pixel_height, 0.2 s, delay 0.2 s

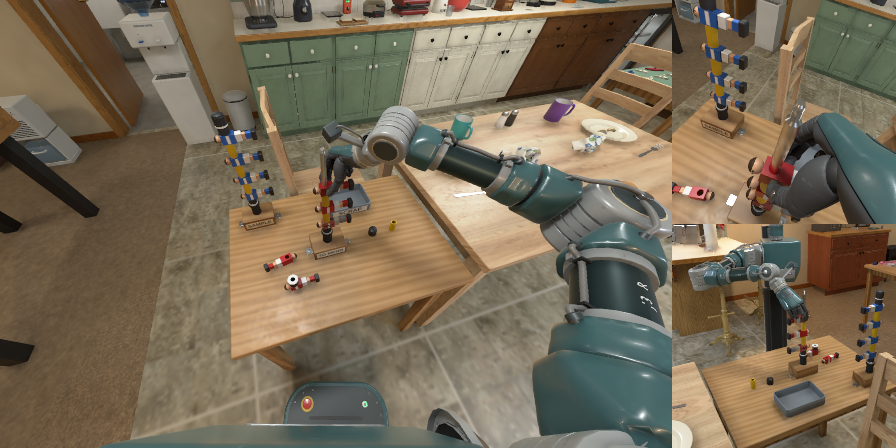R -21 379 425, -37 92 -13, -30 1 95, 21, tips 15 26 125, 24 62 126, 6 62 126, -10 40 66, -21 39 60. Base. Head 0 51. Camera 650, 0 78 62, 100 0 0

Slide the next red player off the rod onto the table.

R327180285500500500482t501516496i499493498m499496498r500500496l501500497 B500500500 E500500
